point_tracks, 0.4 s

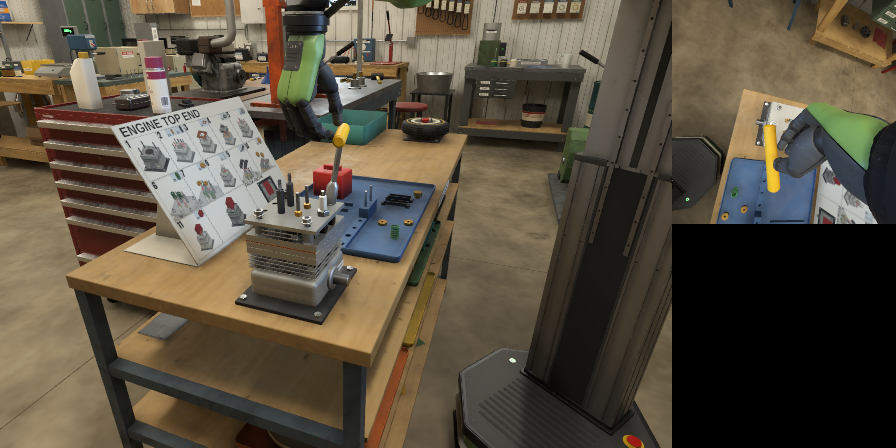R -8 -155 665, 42 54 73, -55 79 -28, 13, tips 15 33 124, 20 60 125, 4 61 126, -13 61 122. Base. Camera 1240, -1 -91 -42
0: (293.2, 62.2, 0.578)
1: (335.9, 117.2, 0.670)
2: (324.4, 132.3, 0.661)
3: (0.015, 0.033, 0.124)
4: (0.020, 0.060, 0.125)
5: (0.004, 0.061, 0.126)
6: (-0.013, 0.061, 0.122)
base: (0.000, 0.000, 0.000)

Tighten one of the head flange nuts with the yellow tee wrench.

0: (293.1, 62.0, 0.578)
1: (339.5, 112.2, 0.673)
2: (320.6, 137.0, 0.658)
3: (0.015, 0.023, 0.124)
4: (0.021, 0.072, 0.125)
5: (0.004, 0.071, 0.125)
6: (-0.013, 0.071, 0.122)
